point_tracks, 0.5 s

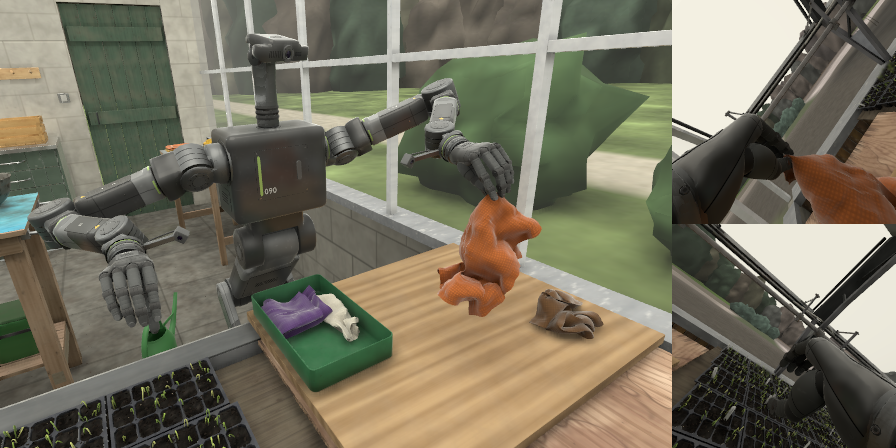R -285 148 620, 39 87 -31, 32 -45 -83, 50, tips 15 14 124, 21 79 125, 4 79 126, -12 80 122, -27 81 109. L 308 -59 779, 41 86 -30, 2 32 95, 0, tips 14 -39 125, 21 -52 126, 3 -50 125, -13 -47 121, -27 -49 109. Base. Camera 1379, -4 -93 -36
0: (134.0, 249.8, 0.658)
1: (152.9, 323.6, 0.650)
2: (150.2, 312.5, 0.591)
3: (0.015, 0.014, 0.124)
4: (0.021, 0.079, 0.125)
5: (0.004, 0.079, 0.126)
6: (-0.012, 0.080, 0.122)
7: (-0.027, 0.081, 0.109)
10: (461.6, 143.7, 0.815)
11: (491.0, 194.9, 0.789)
12: (494.7, 190.9, 0.770)
13: (0.014, -0.039, 0.125)
14: (0.021, -0.052, 0.126)
15: (0.003, -0.050, 0.125)
16: (-0.013, -0.047, 0.121)
17: (-0.027, -0.049, 0.109)
base: (0.000, 0.000, 0.000)

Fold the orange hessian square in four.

0: (134.1, 249.8, 0.658)
1: (152.9, 323.7, 0.650)
2: (150.2, 312.5, 0.591)
10: (456.9, 124.6, 0.854)
11: (489.4, 169.2, 0.817)
12: (494.5, 163.0, 0.800)
13: (0.016, -0.053, 0.120)
14: (0.020, -0.044, 0.123)
15: (0.004, -0.048, 0.124)
17: (-0.028, -0.049, 0.109)
base: (0.000, 0.000, -0.001)
